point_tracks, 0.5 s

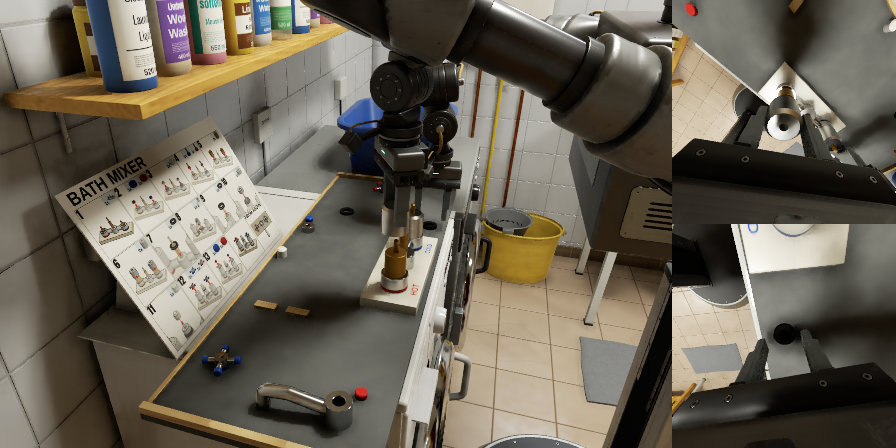R 214 -24 1132, 1 88 47, -98 -8 17, 47. L 97 -20 831, 1 88 47, -20 -46 87, 46. Base. Camera 1407, -1 -88 -47
0: (434.5, 162.2, 1.076)
1: (445.1, 213.5, 1.127)
2: (415.0, 211.2, 1.138)
10: (397.8, 141.2, 0.775)
11: (388.2, 202.7, 0.859)
12: (400.3, 220.0, 0.802)
base: (0.000, 0.000, 0.000)

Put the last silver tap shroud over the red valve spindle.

0: (434.4, 162.2, 1.076)
1: (445.0, 213.5, 1.126)
2: (414.9, 211.3, 1.137)
10: (399.9, 162.4, 0.798)
11: (391.3, 221.3, 0.879)
12: (401.6, 236.9, 0.830)
